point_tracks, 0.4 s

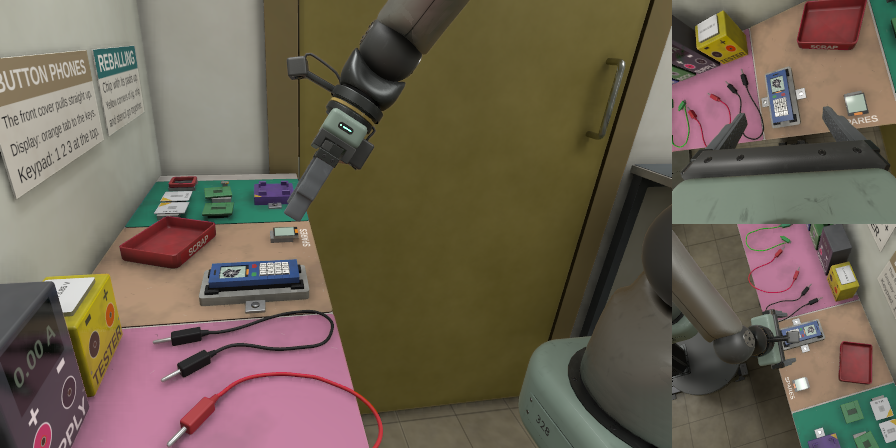R -50 -27 535, -53 85 9, -8 -16 98, 110. Camera 302, 3 -91 -41
0: (345.7, 121.1, 0.525)
1: (295.8, 208.4, 0.471)
2: (296.4, 197.4, 0.599)

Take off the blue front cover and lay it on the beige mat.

0: (336.5, 129.1, 0.519)
1: (287.0, 217.3, 0.460)
2: (281.8, 204.2, 0.586)
